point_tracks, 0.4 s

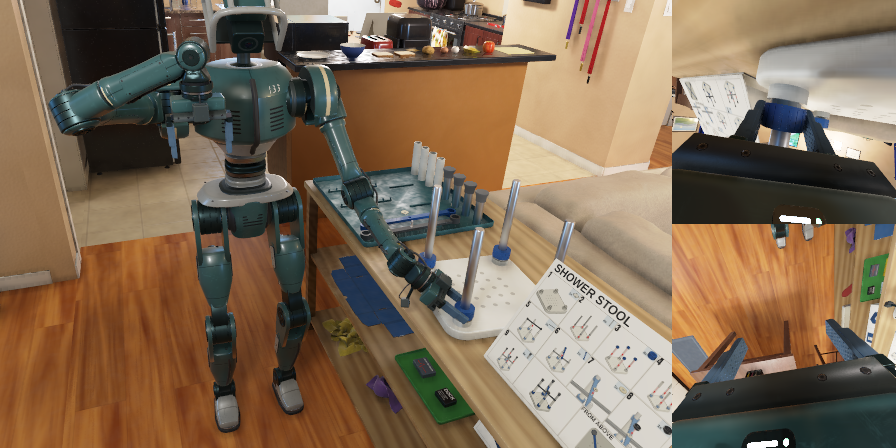R -302 -168 1185, -4 88 48, 93 -14 34, 110. L 337 230 1374, 79 61 -2, 36 -44 82, 51. Base. Camera 909, 4 -88 -48
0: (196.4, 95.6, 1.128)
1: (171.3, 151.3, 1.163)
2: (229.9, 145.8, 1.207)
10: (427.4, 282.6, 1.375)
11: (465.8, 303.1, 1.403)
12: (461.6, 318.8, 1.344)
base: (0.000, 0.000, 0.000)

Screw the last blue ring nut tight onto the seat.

0: (196.4, 95.7, 1.127)
1: (171.2, 151.4, 1.163)
2: (229.9, 145.9, 1.206)
10: (429.8, 278.9, 1.392)
11: (468.0, 305.3, 1.396)
12: (458.8, 318.0, 1.348)
